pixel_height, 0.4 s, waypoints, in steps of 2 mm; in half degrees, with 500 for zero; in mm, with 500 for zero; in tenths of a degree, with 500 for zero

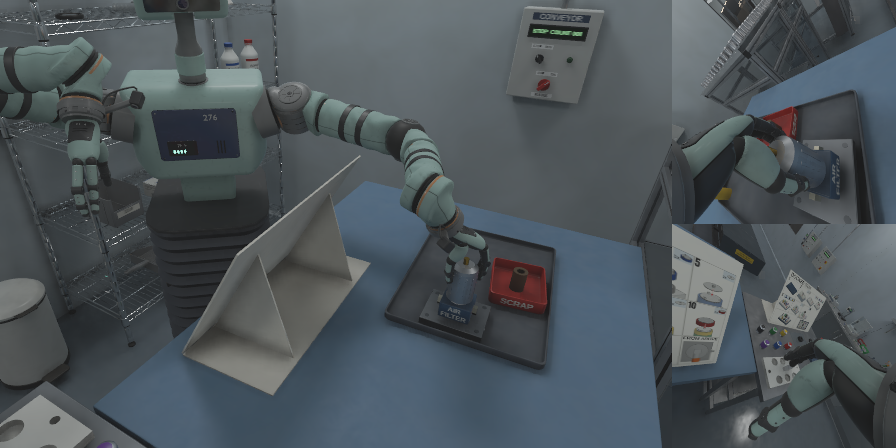R -371 321 633, 0 100 0, 19 0 -98, 81, tips 13 -10 103, 18 89 104, 3 89 105. L 252 493 666, 0 100 0, -95 0 -31, 45, tips 13 -9 105, 20 -67 106, 6 -68 106. Base. Camera 1454, 1 50 86, 100 -2 0

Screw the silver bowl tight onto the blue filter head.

R099193567 L463274480500581500483t500480497i499513498m499513496 B500500500
